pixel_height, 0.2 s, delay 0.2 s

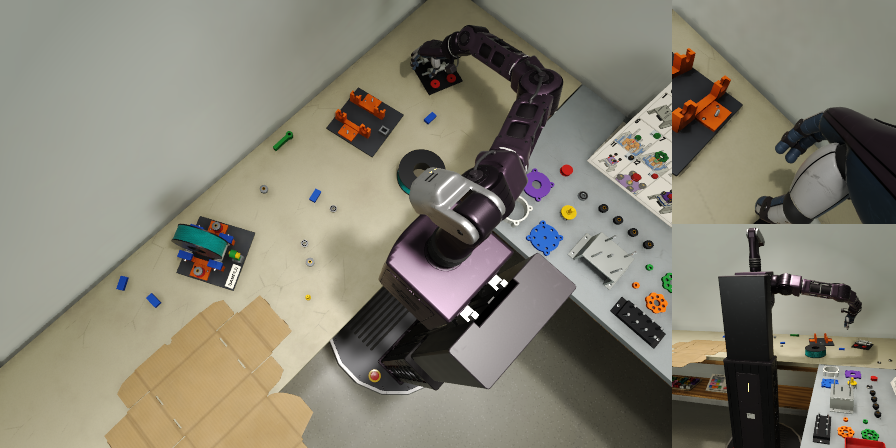R 248 1164 829, -5 100 -8, -80 0 60, 42, tips 13 13 104, 20 68 106, 5 67 105, -8 34 55, -18 33 50. Base. Camera 1305, -1 96 29, 100 1 0

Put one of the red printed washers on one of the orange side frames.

R447051169508500494491t500509499i500495499m500495499r500500499l500500499 B500500500
